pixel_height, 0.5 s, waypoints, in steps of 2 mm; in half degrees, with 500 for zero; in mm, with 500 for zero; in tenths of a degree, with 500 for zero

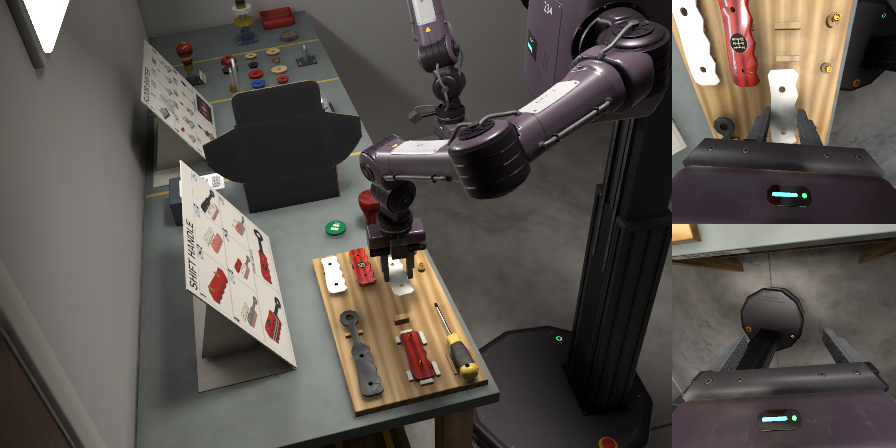R 193 918 1354, 2 98 -18, -25 17 95, 110. L 32 922 990, 0 100 0, 100 0 10, 37. Base. Camera 1851, -6 62 78, 99 10 0

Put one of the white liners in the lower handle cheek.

R451166467 L411322464500500500488 B500500500
